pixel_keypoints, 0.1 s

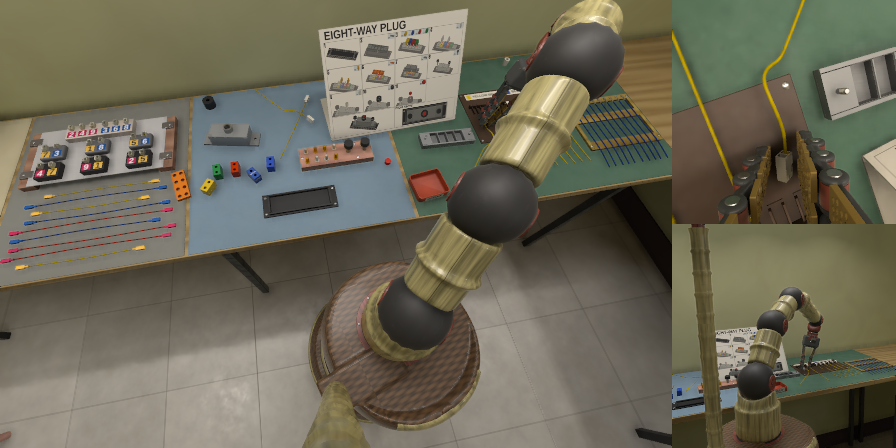R 481 -332 928, -25 45 86, -96 -21 -18, 24. Base. Camera 737, 0 -42 -91

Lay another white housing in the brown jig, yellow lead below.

R687294508656344501648338498 B500500500
